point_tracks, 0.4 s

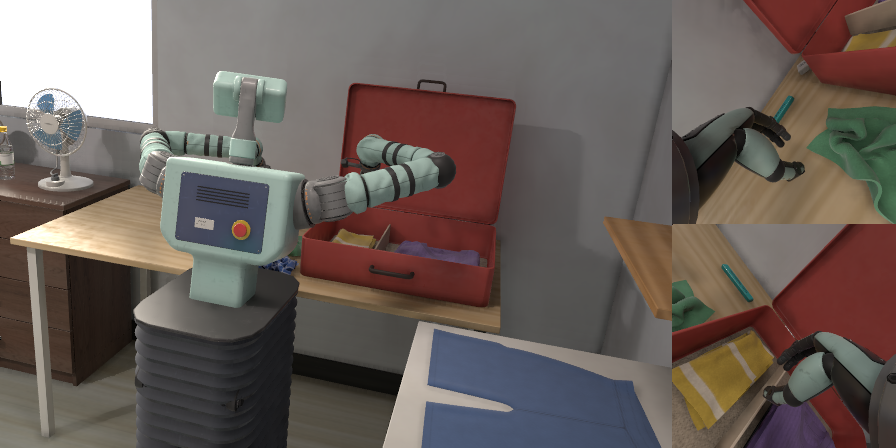R 88 -87 1987, -8 95 30, 9 -29 95, 34, tips 13 16 104, 18 62 105, 4 63 105. L -237 -92 2103, -8 95 30, -48 23 -85, 34, tips 13 -16 104, 18 -63 105, 3 -62 105. Base. Camera 748, 8 -95 -31
0: (365.8, 159.2, 1.951)
1: (361.9, 198.0, 1.962)
2: (362.7, 193.8, 2.013)
3: (0.013, 0.016, 0.104)
4: (0.018, 0.062, 0.105)
5: (0.004, 0.063, 0.105)
10: (267.1, 161.5, 2.067)
11: (260.8, 197.5, 2.080)
12: (269.8, 194.5, 2.125)
13: (0.013, -0.016, 0.104)
14: (0.018, -0.063, 0.105)
15: (0.003, -0.062, 0.105)
base: (0.000, 0.000, 0.000)

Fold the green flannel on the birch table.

0: (361.3, 159.2, 1.973)
1: (357.7, 197.5, 1.983)
2: (358.2, 193.4, 2.035)
5: (0.004, 0.062, 0.105)
10: (270.6, 172.8, 2.104)
11: (266.2, 208.4, 2.117)
12: (271.9, 204.5, 2.166)
13: (0.012, -0.016, 0.104)
14: (0.018, -0.062, 0.105)
